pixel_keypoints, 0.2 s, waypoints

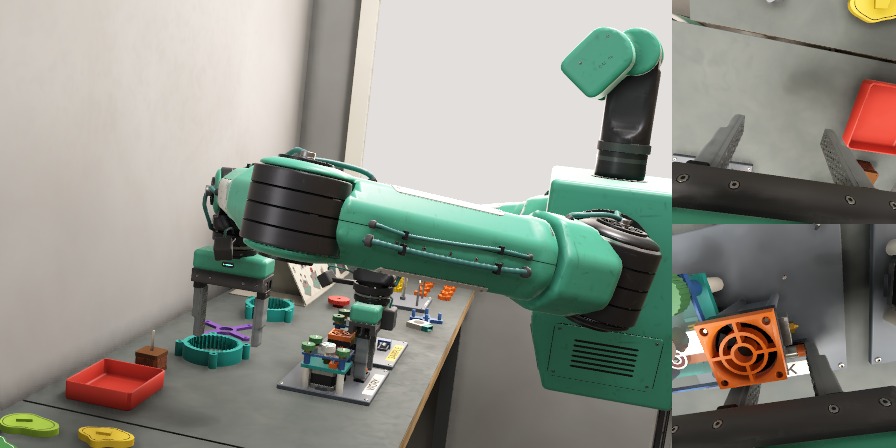R 49 252 1462, -11 98 15, 26 -12 96, 43. L -160 160 1231, -11 98 15, -96 -14 24, 80. Base. Camera 493, 10 -98 -15

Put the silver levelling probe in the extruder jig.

R535617500522724497531706504 L398543500361652501423669500 B500500500
